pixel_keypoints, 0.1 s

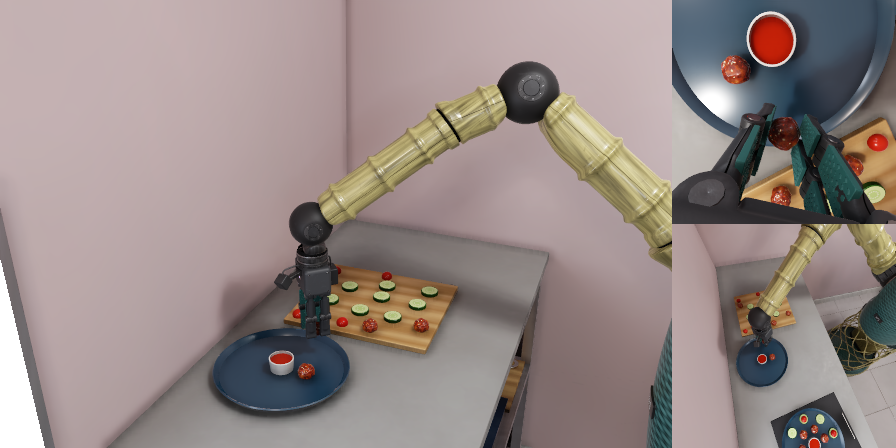R -44 210 1446, 2 91 41, -30 -39 87, 30. Base. Camera 1659, -1 -91 -41

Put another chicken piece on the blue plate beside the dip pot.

R467583488473667490466651486 B500500500
